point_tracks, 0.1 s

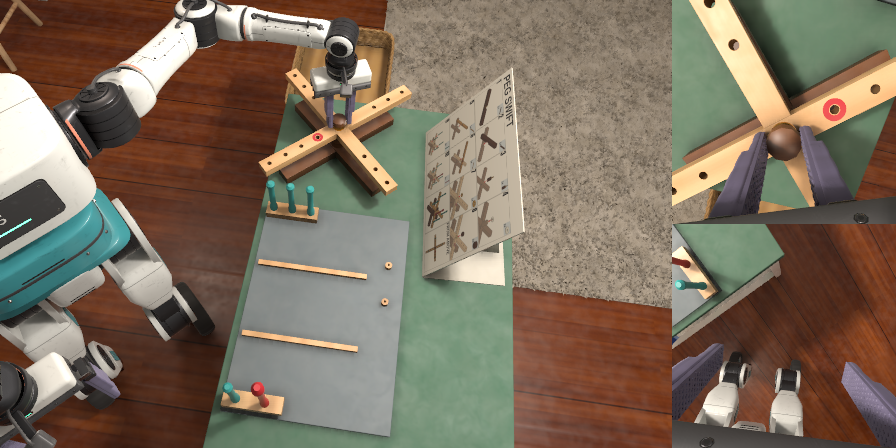R -391 286 795, -2 47 88, -78 55 -31, 128. L 7 -256 1331, -2 47 88, -97 22 -14, 35. Base. Camera 1172, 2 -47 -88
0: (28.0, 404.1, 0.689)
1: (112.9, 386.3, 0.818)
2: (18.5, 453.3, 0.772)
10: (339.4, 84.3, 1.225)
11: (327.1, 120.6, 1.327)
12: (348.9, 116.3, 1.335)
base: (0.000, 0.000, 0.000)

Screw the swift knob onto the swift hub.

0: (28.4, 404.0, 0.689)
1: (113.2, 386.2, 0.818)
2: (18.8, 453.2, 0.772)
10: (339.5, 84.8, 1.227)
11: (328.0, 117.0, 1.335)
12: (348.2, 120.8, 1.331)
